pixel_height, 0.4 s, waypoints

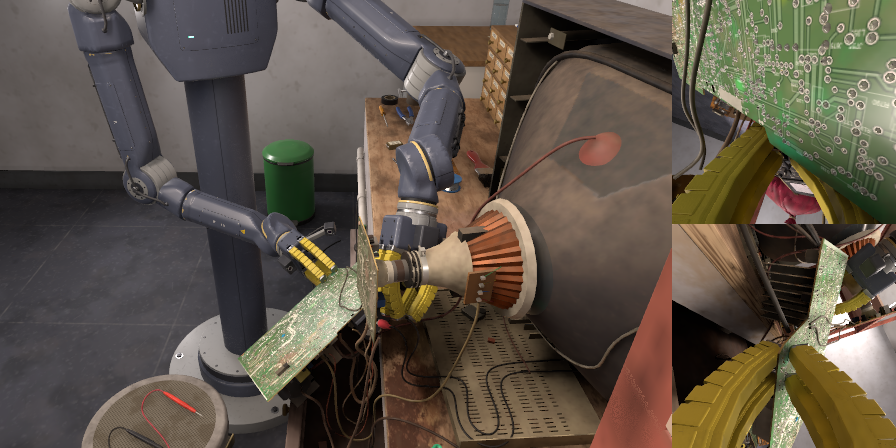R -10 677 863, 56 -10 -82, -39 -91 -16, 3. L 99 567 625, -16 81 -56, 90 35 25, 5. Camera 685, 0 54 84, 100 0 0

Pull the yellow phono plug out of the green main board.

R331277006501499500497 L402318125499500500495
